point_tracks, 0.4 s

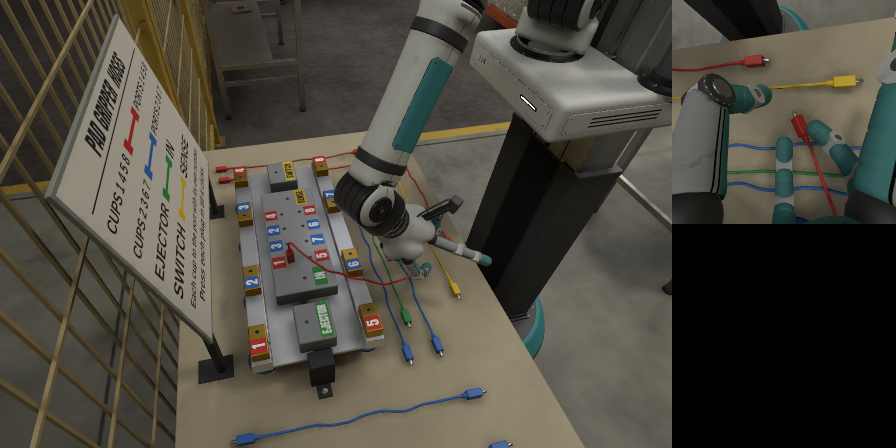R 174 50 784, 53 35 77, -56 83 1, 47, tips 0 -31 146, 112 -37 130, 18 26 146, -18 26 146, -113 -37 129. Base. Camera 668, 1 -69 -73
0: (399.8, 227.5, 0.691)
1: (434.7, 234.5, 0.783)
2: (415.3, 263.1, 0.784)
3: (0.000, -0.031, 0.146)
4: (0.112, -0.037, 0.130)
5: (0.018, 0.026, 0.146)
6: (-0.018, 0.026, 0.146)
7: (-0.113, -0.037, 0.129)
base: (0.000, 0.000, 0.000)

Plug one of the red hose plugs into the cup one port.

0: (399.6, 230.0, 0.698)
1: (434.3, 236.6, 0.790)
2: (415.0, 265.1, 0.791)
4: (0.113, -0.037, 0.129)
